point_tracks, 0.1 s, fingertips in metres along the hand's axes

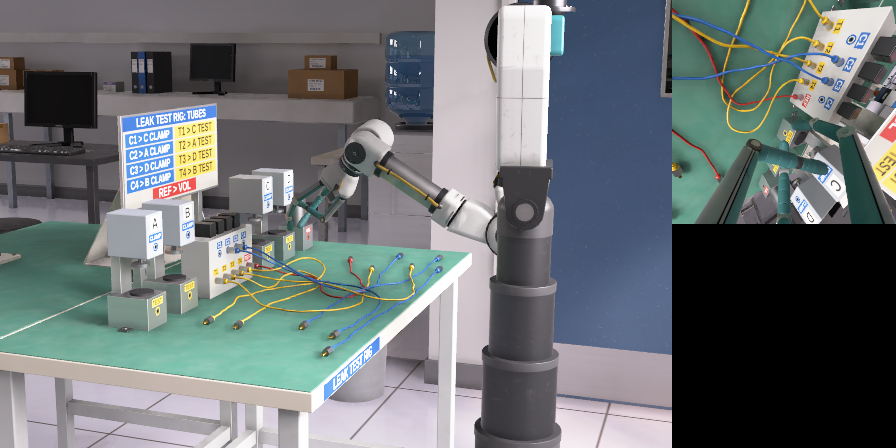R -84 11 2323, -56 66 51, -60 -74 30, 49, tips 0 53 154, 18 10 200, -17 10 199. Base. Camera 562, 0 -98 -18
0: (327.3, 192.5, 2.262)
1: (307.3, 238.9, 2.312)
2: (289.5, 216.5, 2.333)
3 thumb: (0.000, 0.053, 0.154)
4 index: (0.018, 0.010, 0.200)
5 middle: (-0.017, 0.010, 0.199)
base: (0.000, 0.000, 0.000)

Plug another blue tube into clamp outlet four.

0: (346.4, 191.6, 2.282)
1: (330.0, 236.9, 2.342)
2: (315.3, 214.2, 2.371)
